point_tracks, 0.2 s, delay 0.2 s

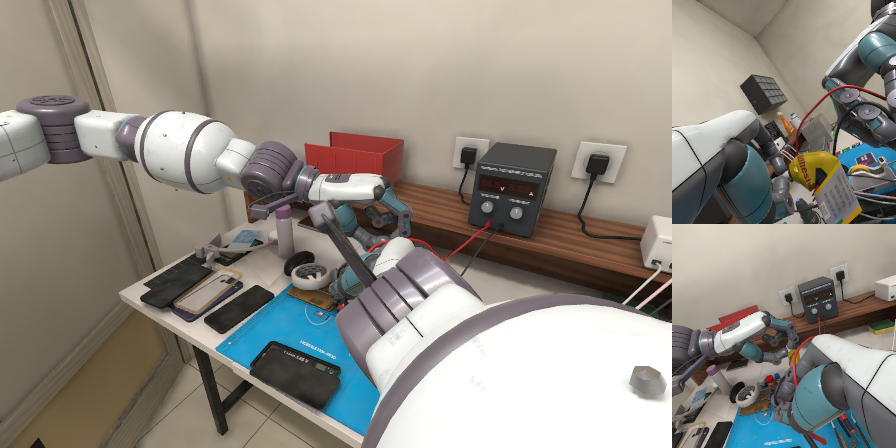R 14 82 495, -51 31 80, 73 -33 60, 0, tips 20 47 154, 32 60 154, 6 60 153. L 100 32 602, 62 76 21, -74 46 49, 0, tips 24 -45 133, 27 -68 135, 9 -55 79. Camera 560, -2 -88 -47
0: (403.0, 262.5, 0.399)
1: (340.1, 285.2, 0.489)
2: (350.4, 279.0, 0.501)
3: (0.020, 0.047, 0.154)
4: (0.032, 0.060, 0.154)
5: (0.006, 0.060, 0.153)
10: (351.1, 186.7, 0.577)
11: (389.6, 244.5, 0.607)
12: (399.3, 239.3, 0.597)
13: (0.024, -0.045, 0.133)
14: (0.027, -0.068, 0.135)
15: (0.009, -0.055, 0.079)

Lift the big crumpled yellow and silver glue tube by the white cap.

0: (426.0, 247.1, 0.376)
1: (354.2, 275.9, 0.463)
2: (364.1, 269.2, 0.476)
3: (0.024, 0.070, 0.146)
4: (0.029, 0.047, 0.149)
5: (0.006, 0.057, 0.152)
10: (350.9, 186.5, 0.576)
11: (389.4, 244.4, 0.607)
12: (399.2, 239.1, 0.597)
13: (0.025, -0.054, 0.129)
14: (0.029, -0.059, 0.130)
